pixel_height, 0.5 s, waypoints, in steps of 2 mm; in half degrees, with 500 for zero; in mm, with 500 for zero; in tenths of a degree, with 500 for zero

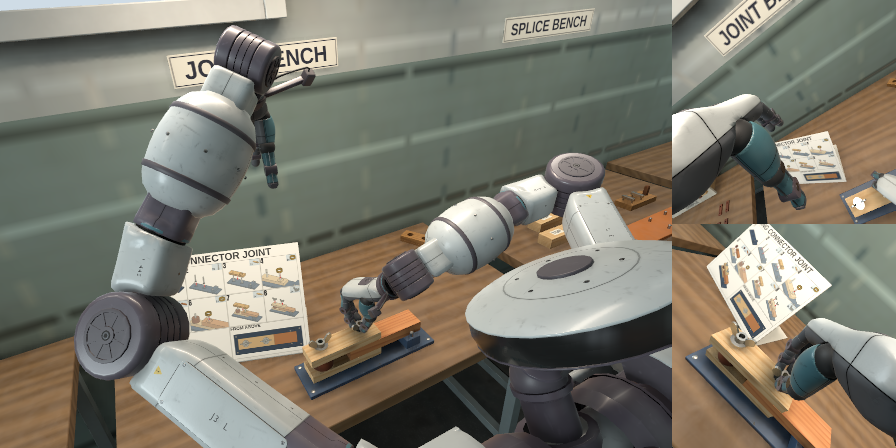R 12 714 793, -4 99 12, -68 -11 73, 9, tips 22 43 153, 33 70 154, 9 77 154. L -175 295 803, 0 100 0, 45 0 -89, 119, tips 21 14 152, 30 -130 154, 6 -130 154. Base. Camera 1702, -3 48 88, 100 7 0

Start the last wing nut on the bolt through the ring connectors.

R358321494499500499491t499511497i499497499m500491496 L260168703500500500500 B500499500
